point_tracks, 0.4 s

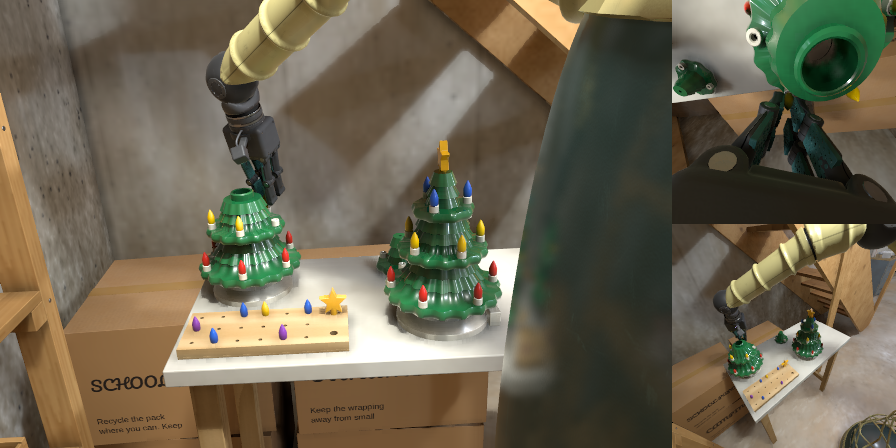R -127 -65 1092, 19 77 61, -89 -12 44, 12. Base. Camera 504, -6 -93 -36
0: (250.3, 134.2, 1.019)
1: (275.2, 189.7, 1.085)
2: (261.2, 188.1, 1.099)
base: (0.000, 0.000, 0.000)

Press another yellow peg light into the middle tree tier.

0: (250.7, 138.3, 1.022)
1: (273.0, 193.2, 1.090)
2: (264.2, 192.1, 1.099)
